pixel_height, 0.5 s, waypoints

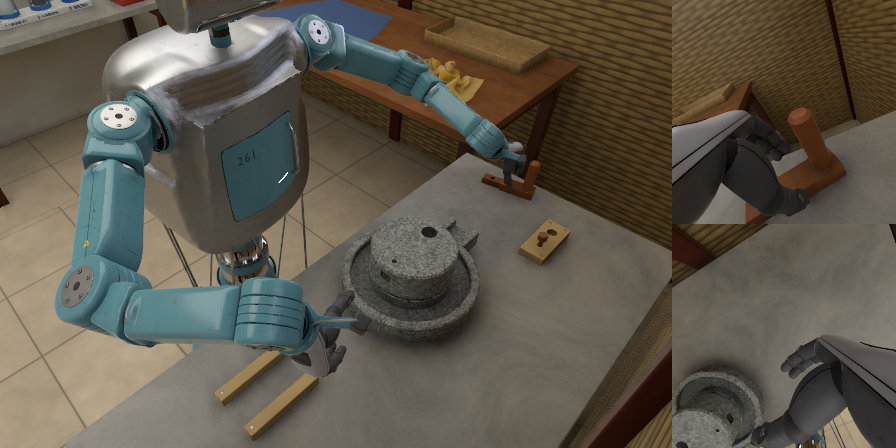R 0 595 410, 42 43 80, -19 90 -38, 77, tips 15 1 124, 21 92 125, 4 93 125. L 471 816 1036, 29 95 -6, -55 12 -83, 50, tips 15 -15 124, 21 -79 125, 5 -80 125. Base. Camera 863, -1 69 72, 100 1 0

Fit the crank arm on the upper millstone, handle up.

R341324268500500500499t500501500i500500500m500500500 L511184019500500500498t500499500i500501500m500502500 B500500500
